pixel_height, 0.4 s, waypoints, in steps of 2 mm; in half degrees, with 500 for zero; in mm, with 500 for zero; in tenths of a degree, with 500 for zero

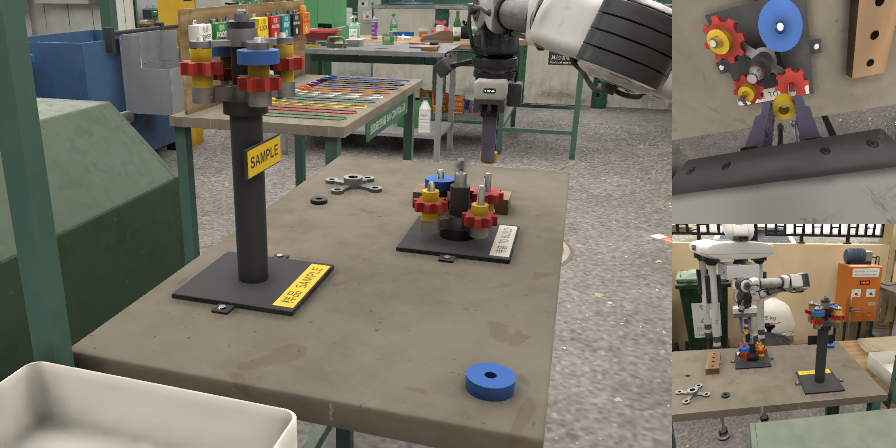R 249 267 1128, 0 100 -1, 29 0 96, 26. Base. Camera 1265, 0 33 94, 100 0 0

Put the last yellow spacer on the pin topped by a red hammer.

R488158492501503500489 B500500500
